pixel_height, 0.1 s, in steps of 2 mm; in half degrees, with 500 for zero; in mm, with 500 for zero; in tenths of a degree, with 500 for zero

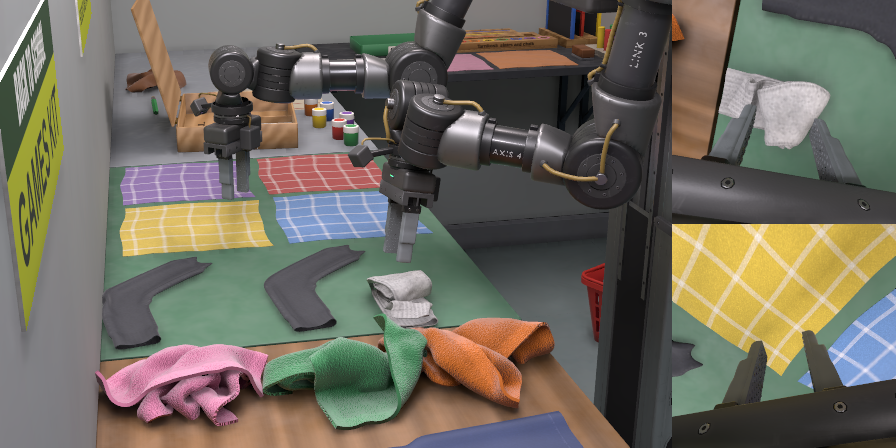R -181 554 1705, -1 100 0, 48 0 88, 36. L 83 554 1407, -14 97 -18, -25 14 96, 53. Base. Camera 1437, 0 34 94, 100 1 0

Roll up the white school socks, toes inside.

R235188441 L395250438485505496500 B500500500
